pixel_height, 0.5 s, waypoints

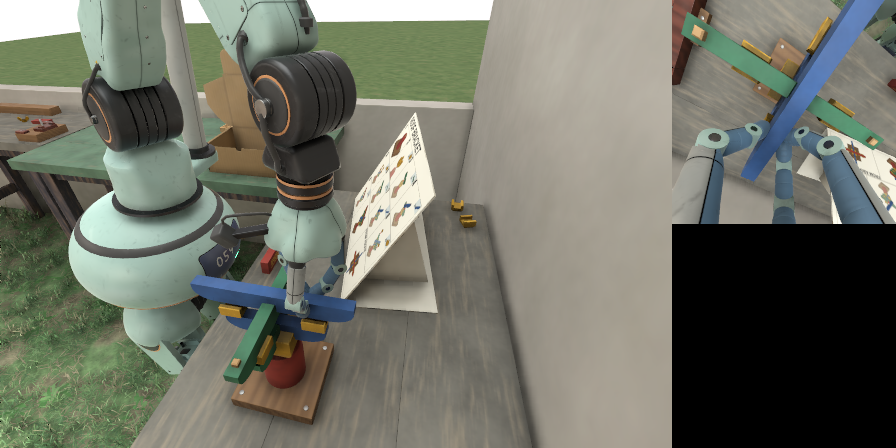R -45 331 314, -5 100 0, 20 1 98, 9, tips 0 -25 146, 5 3 145, -6 3 144. Base. Camera 527, -1 57 82, 100 3 0

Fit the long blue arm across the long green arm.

R308298185500500500504t500521490i478486481m521487483 B500500500
